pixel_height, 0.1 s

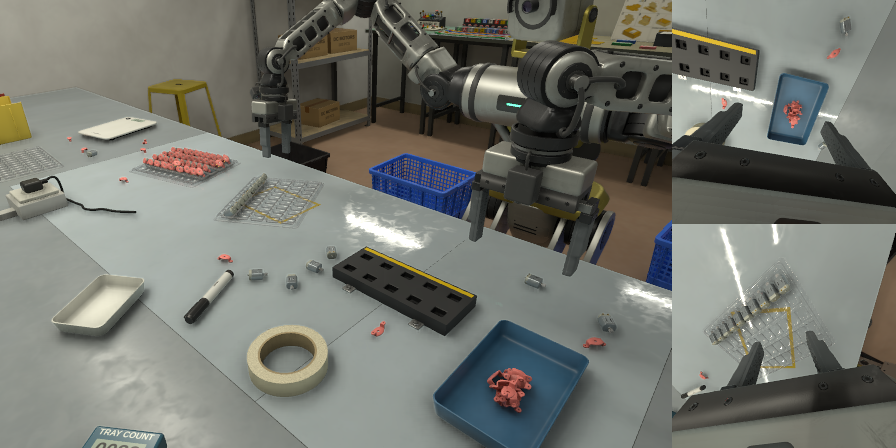R -154 381 1084, -3 99 -14, 59 13 80, 60. L 227 303 490, 0 100 0, 73 0 -68, 110. Base. Camera 486, -1 48 88, 100 2 0

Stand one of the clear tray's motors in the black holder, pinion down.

R270151093497556492500 L520245182 B500500500
